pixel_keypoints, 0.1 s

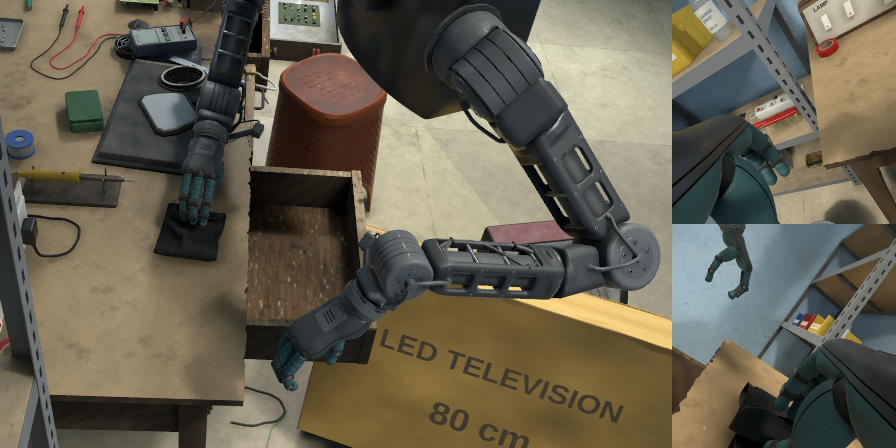R -238 -14 1557, -17 97 17, 0 17 -98, 28, tips 15 25 124, 21 68 126, 4 68 125, -12 69 121. L -40 203 1274, -13 70 70, 90 -21 38, 55, tips 15 -12 124, 21 -82 126, 4 -82 125, -13 -82 121. Base. Camera 1870, 13 -70 -70

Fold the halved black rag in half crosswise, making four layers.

R376375488370467498365479495t500500500i500500500m500500500r500500500 L481628500496695501446717499t500501500i500500500m500500500r500500500 B500500500
